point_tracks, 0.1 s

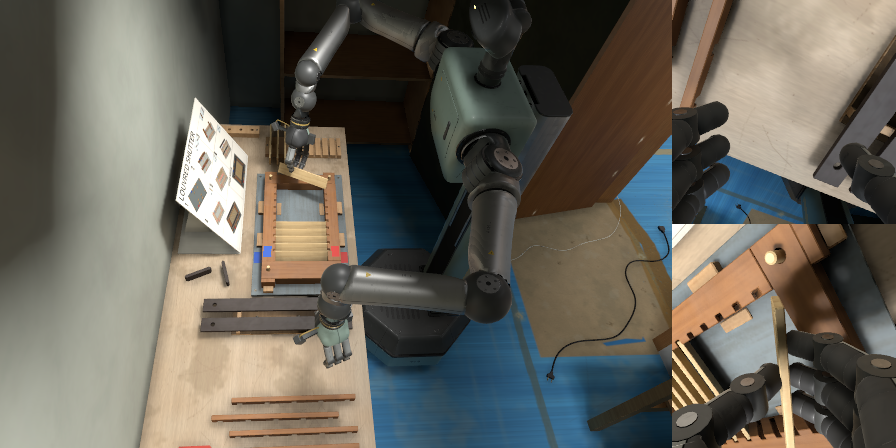R -142 -189 1581, -19 82 55, 35 -46 81, 0, tips 0 -9 144, 23 9 146, 0 9 146, -23 9 146. L -21 300 1211, -8 58 81, -42 -76 50, 72, tips 0 46 145, 23 -44 147, 0 -44 146, -23 -44 147. Base. Camera 1289, 9 -59 -81
0: (297.3, 132.3, 1.515)
1: (290.6, 166.8, 1.573)
2: (293.1, 164.5, 1.589)
3: (0.000, -0.009, 0.144)
4: (0.023, 0.009, 0.146)
5: (0.000, 0.009, 0.146)
6: (-0.023, 0.009, 0.146)
10: (330.3, 322.1, 1.114)
11: (319.3, 326.0, 1.234)
12: (334.4, 358.1, 1.188)
13: (0.000, 0.046, 0.145)
14: (0.023, -0.044, 0.147)
15: (0.000, -0.044, 0.146)
16: (-0.023, -0.044, 0.147)
base: (0.000, 0.000, 0.000)

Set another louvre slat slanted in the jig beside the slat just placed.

0: (293.1, 142.6, 1.504)
1: (289.4, 179.0, 1.550)
2: (290.9, 176.8, 1.568)
3: (0.000, 0.017, 0.128)
4: (0.023, -0.006, 0.139)
5: (0.000, -0.006, 0.139)
6: (-0.023, -0.006, 0.139)
10: (330.3, 322.1, 1.114)
11: (319.3, 325.9, 1.234)
12: (334.4, 358.0, 1.188)
13: (0.000, 0.047, 0.145)
14: (0.023, -0.045, 0.147)
15: (0.000, -0.044, 0.147)
16: (-0.023, -0.045, 0.147)
